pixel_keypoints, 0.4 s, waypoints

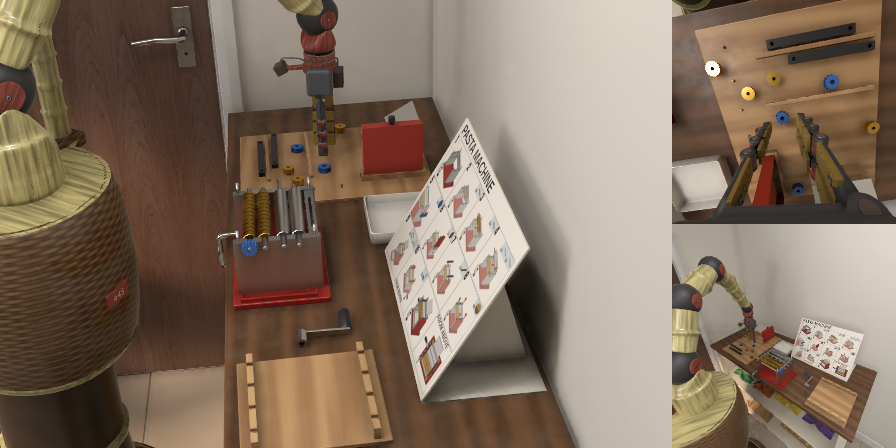R -26 -174 2092, 4 85 53, 4 -53 84, 40. Base. Camera 1026, -5 -85 -52

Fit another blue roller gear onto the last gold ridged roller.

R485330511487416511489396511 B500500500
